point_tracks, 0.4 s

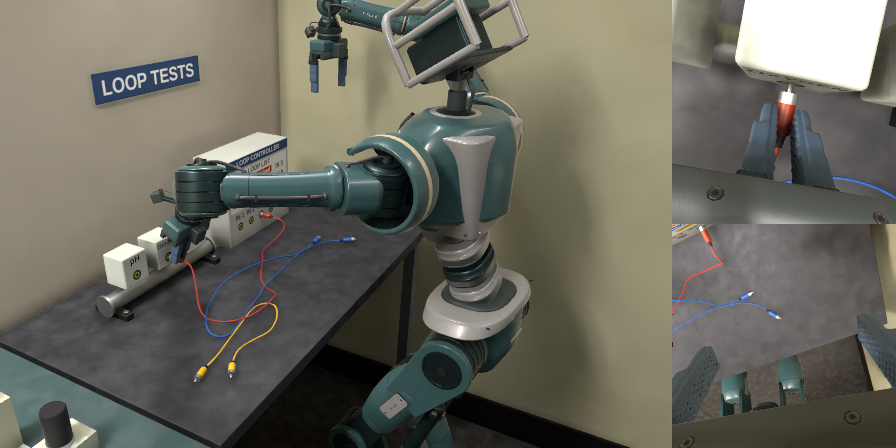R -20 -383 1562, -2 91 42, 60 -32 73, 110. L -371 76 1335, -36 75 55, 49 -36 80, 12. Base. Camera 1524, 2 -91 -42
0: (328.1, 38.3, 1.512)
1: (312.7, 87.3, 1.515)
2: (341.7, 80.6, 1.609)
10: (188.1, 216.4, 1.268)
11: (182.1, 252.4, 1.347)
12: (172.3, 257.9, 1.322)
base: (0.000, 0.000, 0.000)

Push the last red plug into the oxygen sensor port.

0: (327.9, 38.4, 1.513)
1: (312.5, 87.4, 1.515)
2: (341.5, 80.7, 1.610)
10: (182.9, 215.2, 1.273)
11: (174.3, 251.1, 1.349)
12: (168.1, 254.5, 1.333)
